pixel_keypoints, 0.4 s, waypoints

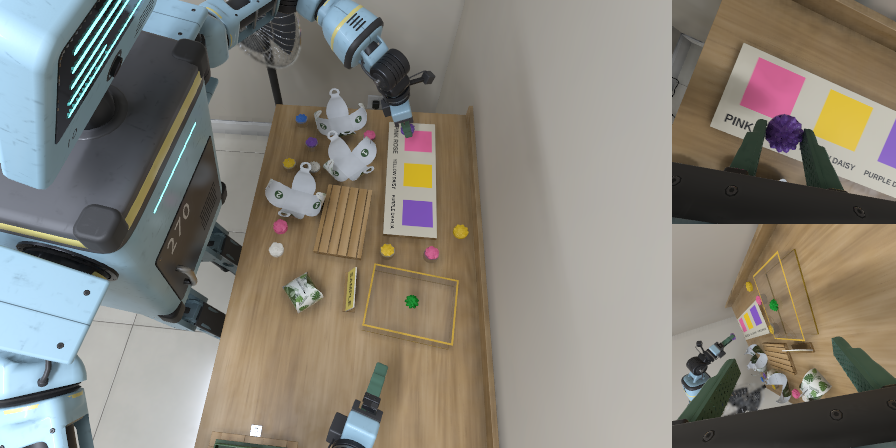R 65 297 689, 34 -40 85, -19 86 48, 100. L 196 -268 1076, 34 42 84, 7 88 -47, 37. Base. Camera 1735, -3 -47 -88

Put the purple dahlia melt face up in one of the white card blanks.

R516839500 L501281533517335534514317529
